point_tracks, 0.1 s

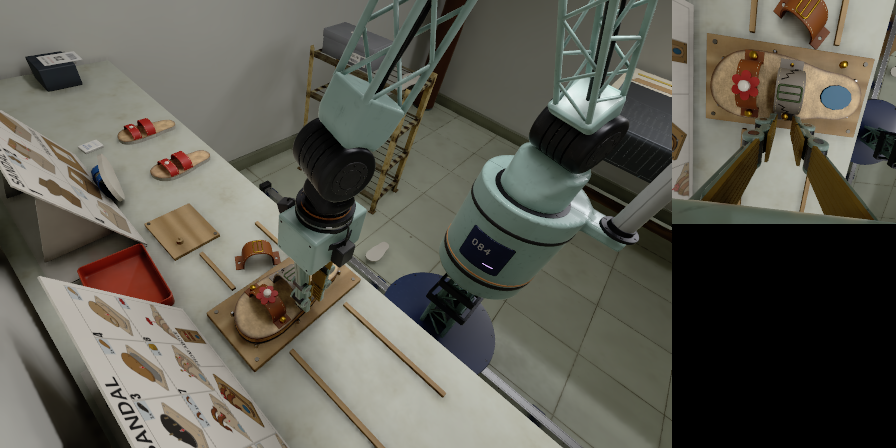R -52 143 705, -14 67 72, 68 -46 57, 25. Camera 693, 15 -68 -72
0: (315.5, 257.9, 0.619)
1: (301.2, 300.2, 0.693)
2: (317.3, 287.4, 0.718)

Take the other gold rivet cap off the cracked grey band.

0: (315.5, 262.3, 0.628)
1: (301.2, 303.6, 0.702)
2: (317.1, 290.9, 0.728)
